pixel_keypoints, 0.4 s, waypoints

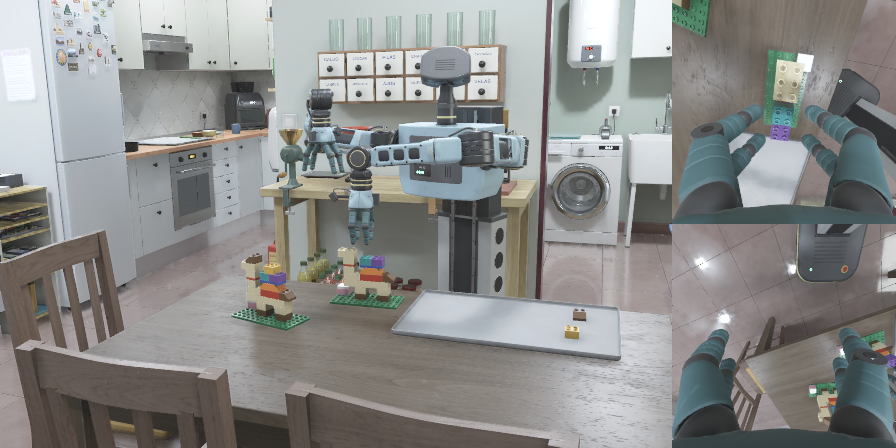R -43 -182 2196, 3 98 21, 74 12 -66, 112, tips 19 -66 131, 19 66 131, -19 66 131, -19 -66 131. L 72 36 1867, 1 98 19, 21 -19 96, 43, tips 19 29 131, 19 -29 131, -19 -29 131, -19 29 131. Camera 609, -2 -98 -21

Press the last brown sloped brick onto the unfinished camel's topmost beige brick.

R485360499472413499501417500t500500500i500500500m500500500r500500500 L584461473581524472588530476i500500500m500500500r500500500
